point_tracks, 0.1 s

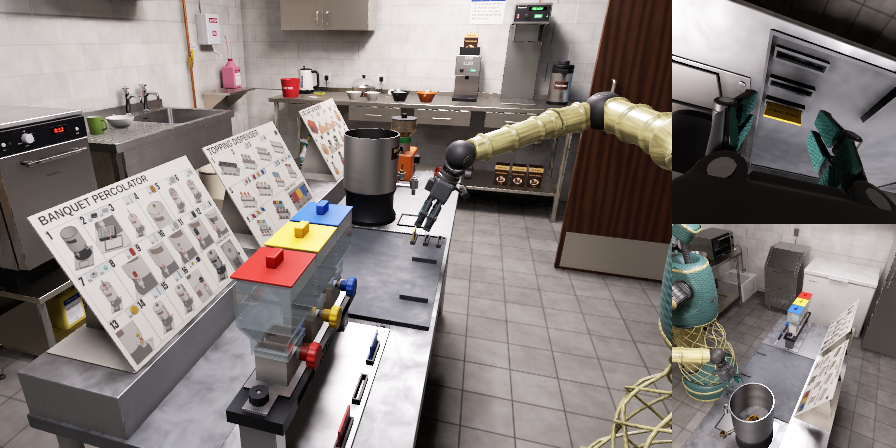R 280 -13 1440, -36 82 45, -29 36 -89, 75. Base. Camera 614, 0 -93 -38
0: (441.8, 186.4, 1.386)
1: (425.8, 213.8, 1.482)
2: (422.1, 224.3, 1.398)
base: (0.000, 0.000, 0.000)

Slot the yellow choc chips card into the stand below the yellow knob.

0: (439.7, 190.0, 1.391)
1: (423.9, 217.0, 1.487)
2: (420.1, 227.8, 1.403)
